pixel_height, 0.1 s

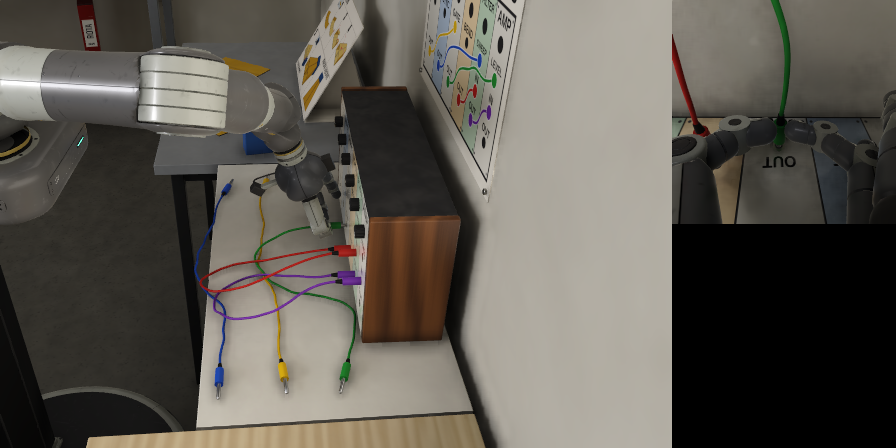R 2 786 1145, 36 93 11, -10 -7 99, 6, tips 0 -19 159, 30 103 173, 0 11 161, -30 95 177. Camera 835, 2 57 82, 100 -3 0

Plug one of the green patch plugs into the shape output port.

R319224044500498499509t500495500i500499501m500505500r500500500
